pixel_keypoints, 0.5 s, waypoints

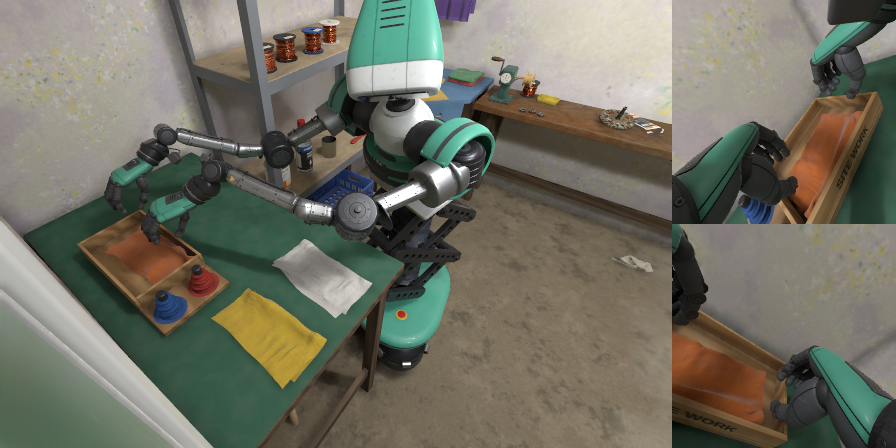R -565 -47 928, -21 84 50, -68 24 -70, 29, tips 15 25 124, 21 69 125, 4 69 125, -13 70 121, -27 71 110. L -422 23 842, -28 77 57, 89 -1 45, 30, tips 15 -24 124, 21 -69 125, 4 -70 125, -13 -70 122, -28 -72 109. Base. Camera 1488, -1 -73 -68

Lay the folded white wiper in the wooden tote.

R287403479303463484279469477t500500500i500500500m500500500r500500500l500500500 L327442476340504481314503476t500500500i500500500m500500500r500500500l500500500
